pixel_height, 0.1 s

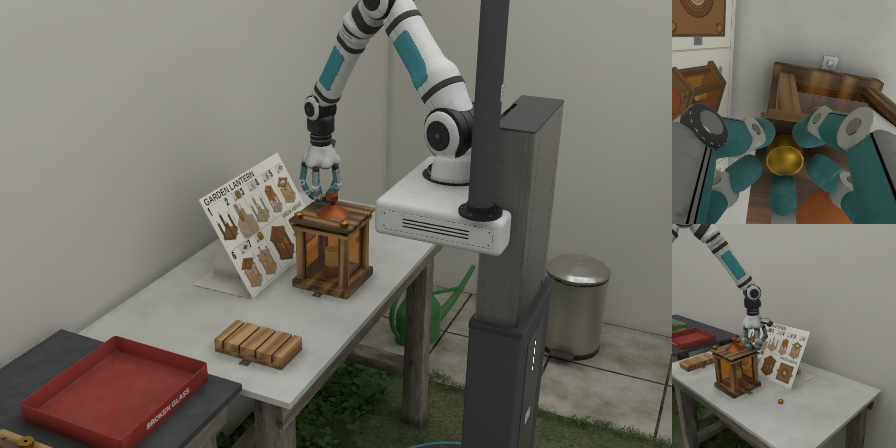R -44 849 2118, 0 100 0, 33 0 -94, 31, tips 0 -23 146, 22 -7 146, 14 20 147, -14 19 147, -23 -7 147. Base. Camera 1073, 0 41 91, 100 1 0

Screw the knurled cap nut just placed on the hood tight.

R321194223500483501501t500501500i500500500m500500500r499501500l500500500 B500500500
